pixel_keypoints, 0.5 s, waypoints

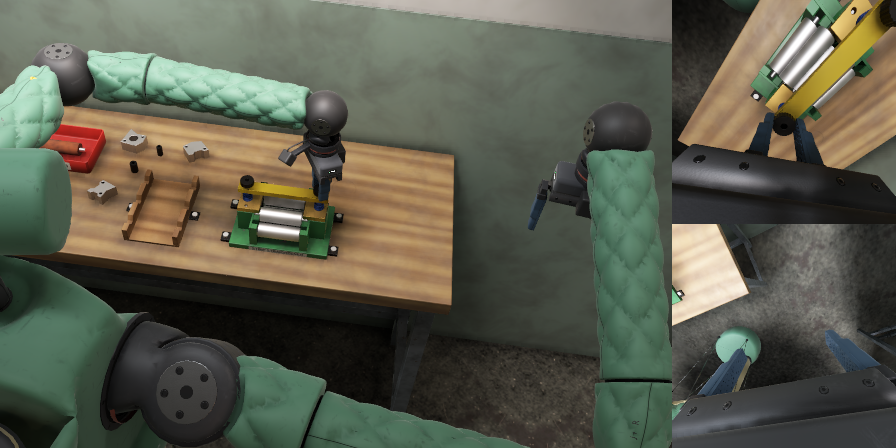R 380 9 1133, -6 65 76, 97 23 -12, 110. L -33 -75 1490, -6 65 75, -35 -72 60, 28. Base. Camera 1228, 6 -65 -76

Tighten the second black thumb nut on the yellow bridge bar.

R756430501692494500771522500 L486385499477433501490460498
